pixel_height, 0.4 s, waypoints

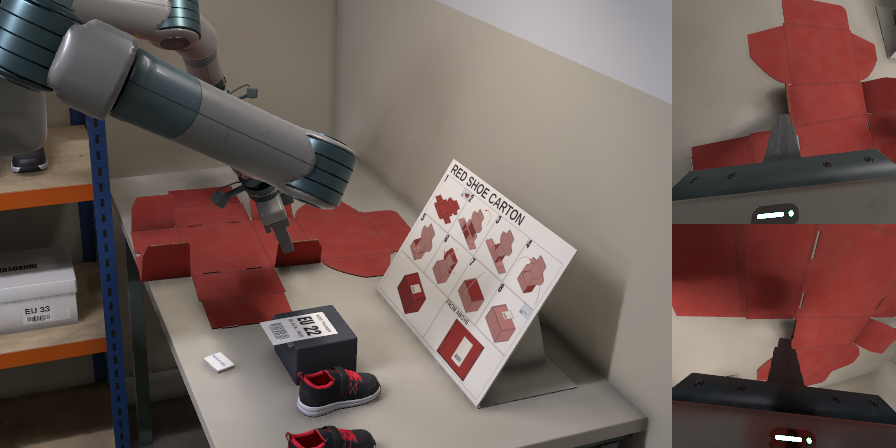R -77 825 1695, 24 89 40, -27 -33 90, 0. L -169 827 2016, 41 89 -20, 26 -33 -91, 0. Base. Camera 898, 1 42 91, 100 -3 0

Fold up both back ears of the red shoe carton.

R279239052496488532500 L261204051485512529501 B500500500
